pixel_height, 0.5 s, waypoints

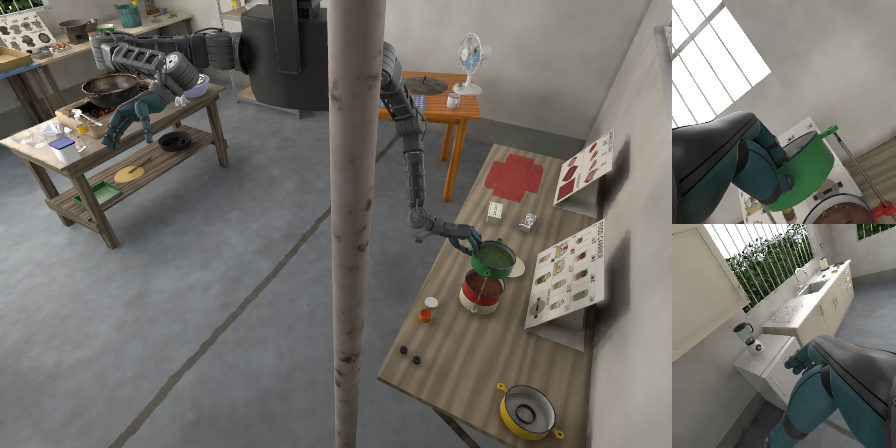R -517 482 862, -3 55 -83, -98 12 12, 96, tips 15 -12 123, 21 106 124, 4 106 125, -13 107 122. L 470 983 959, 61 74 -27, -68 67 29, 0, tips 15 -40 122, 20 -54 124, 4 -55 124, -12 -62 120. Base. Camera 1219, 0 66 75, 100 1 0

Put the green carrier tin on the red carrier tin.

R127139737 L471253227500500499500t501475488i500519490m500503499r500505498
